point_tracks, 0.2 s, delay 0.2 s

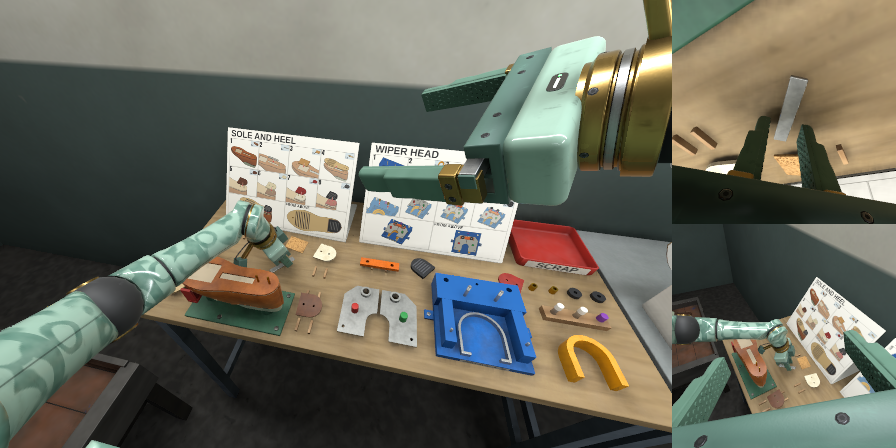R 67 -81 246, -68 -14 72, 56 -73 39, 110. L -148 101 774, 25 53 81, -63 -55 55, 28. Base. Head 11 44. Camera 1428, 0 -72 -69
0: (585.0, 115.2, 0.159)
1: (372.0, 182.0, 0.221)
2: (437.5, 95.3, 0.271)
10: (264.4, 237.8, 0.676)
11: (279.3, 253.0, 0.787)
12: (288.0, 263.3, 0.760)
base: (0.000, 0.000, 0.000)
head: (0.192, 0.762)

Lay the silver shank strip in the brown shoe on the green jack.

0: (585.0, 115.4, 0.159)
1: (371.8, 182.2, 0.220)
2: (437.3, 95.3, 0.270)
10: (265.7, 239.5, 0.682)
11: (280.3, 254.1, 0.792)
12: (289.0, 264.3, 0.766)
